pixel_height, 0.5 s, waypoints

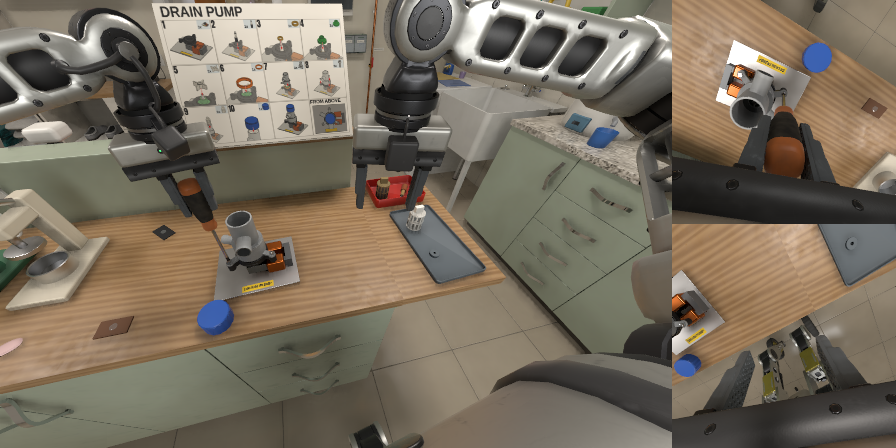R 77 217 279, 0 100 0, 100 0 -7, 68. L -231 239 294, 1 100 -3, -89 -1 -46, 29. Base. Head -20 44. Camera 469, 0 69 72, 100 0 0

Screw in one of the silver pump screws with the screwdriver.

R384199252 L198205228500637500471 B500500500 E501500
